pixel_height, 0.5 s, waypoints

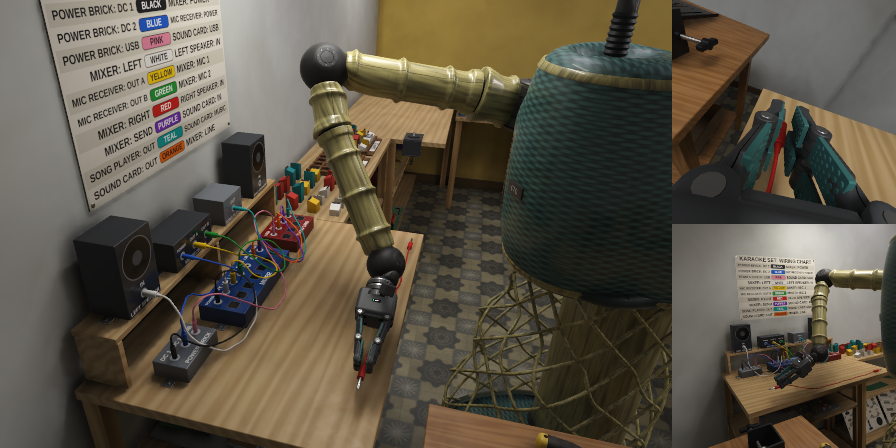R 67 684 740, -24 39 -89, -97 -5 24, 12. Base. Camera 762, 1 46 89, 100 -2 0

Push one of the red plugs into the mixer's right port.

R329293148541474541488 B500500500
